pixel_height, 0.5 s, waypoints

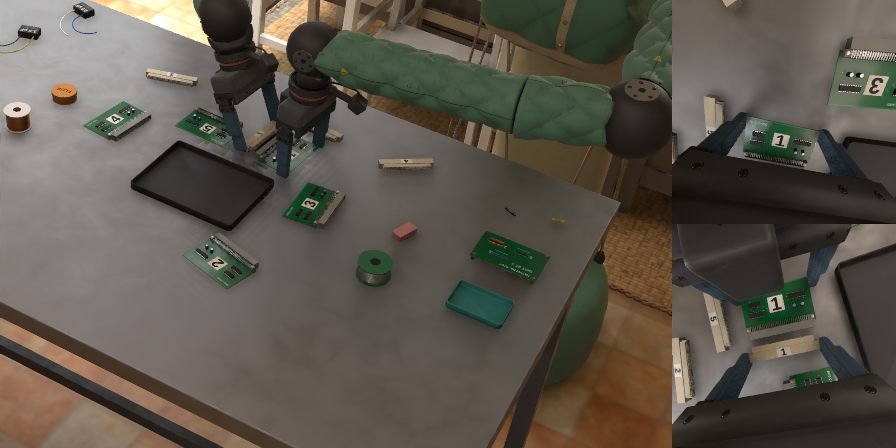R -23 1133 1568, 32 93 -20, -54 0 -84, 94. L 54 1140 1516, -2 100 1, -54 0 -84, 99. Camera 1153, 6 65 76, 100 -10 0

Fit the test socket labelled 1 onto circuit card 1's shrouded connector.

R261133018506501508486 L300153013500500500481
